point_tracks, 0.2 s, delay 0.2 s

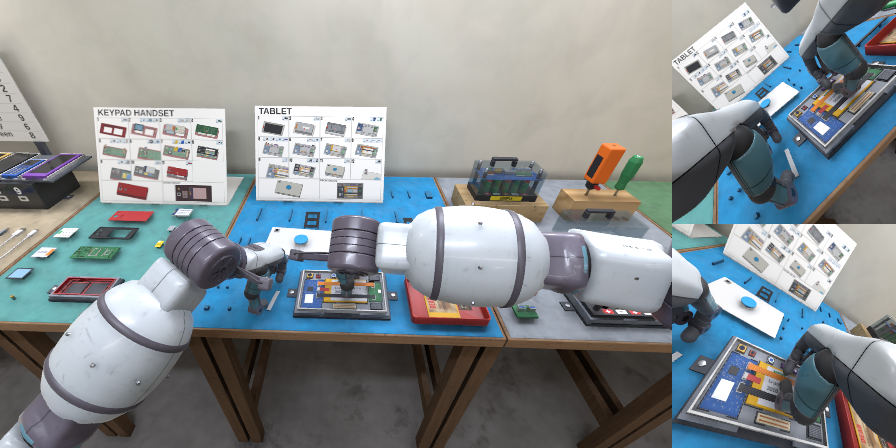R 29 140 708, 0 80 60, 18 -59 78, 1, tips 24 42 133, 27 73 134, 9 55 81. L -144 153 684, 0 78 62, -30 59 -74, 34, tips 23 -20 138, 23 -96 140, 9 -54 92. Base. Camera 555, 0 -80 -60
0: (349.3, 244.6, 0.636)
1: (346.9, 287.3, 0.700)
2: (348.3, 280.3, 0.717)
3: (0.024, 0.042, 0.133)
4: (0.027, 0.073, 0.134)
5: (0.009, 0.055, 0.081)
10: (262.2, 252.6, 0.610)
11: (264.7, 301.0, 0.664)
12: (275.9, 282.5, 0.704)
13: (0.023, -0.020, 0.138)
14: (0.023, -0.096, 0.140)
15: (0.009, -0.054, 0.092)
base: (0.000, 0.000, 0.000)

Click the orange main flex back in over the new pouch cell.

0: (349.3, 243.1, 0.633)
1: (346.9, 286.2, 0.697)
2: (348.4, 279.1, 0.714)
4: (0.027, 0.075, 0.135)
10: (262.3, 252.5, 0.610)
11: (264.7, 300.9, 0.664)
12: (276.0, 282.3, 0.705)
13: (0.023, -0.019, 0.139)
14: (0.024, -0.097, 0.140)
15: (0.009, -0.054, 0.093)
